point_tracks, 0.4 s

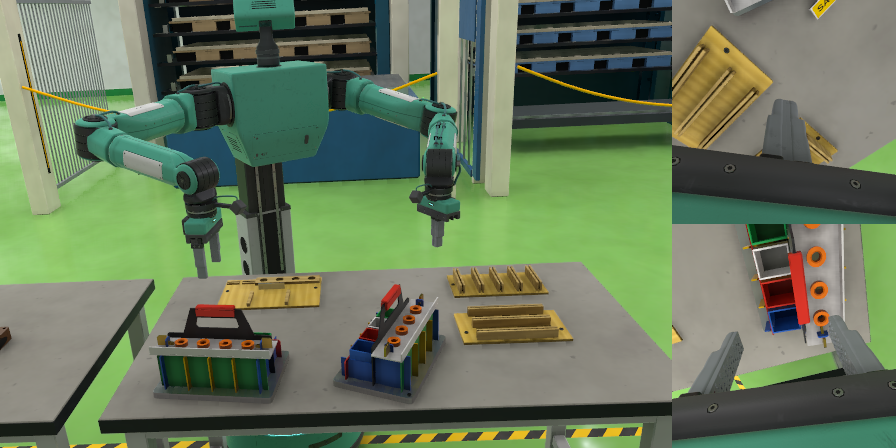R -286 92 1348, 5 94 34, -14 34 -93, 79. L 262 46 1540, 3 94 34, -55 -27 79, 0. Base. Camera 815, -5 -94 -34
0: (201.8, 213.6, 1.307)
1: (215.6, 255.1, 1.394)
2: (200.8, 273.0, 1.302)
10: (437.5, 196.3, 1.500)
11: (433.6, 239.5, 1.548)
12: (438.9, 241.8, 1.533)
base: (0.000, 0.000, 0.000)

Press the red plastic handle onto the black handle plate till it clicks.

0: (201.5, 207.9, 1.309)
1: (215.3, 249.4, 1.397)
2: (200.5, 267.1, 1.304)
10: (437.6, 196.4, 1.499)
11: (433.6, 239.7, 1.548)
12: (438.9, 241.9, 1.532)
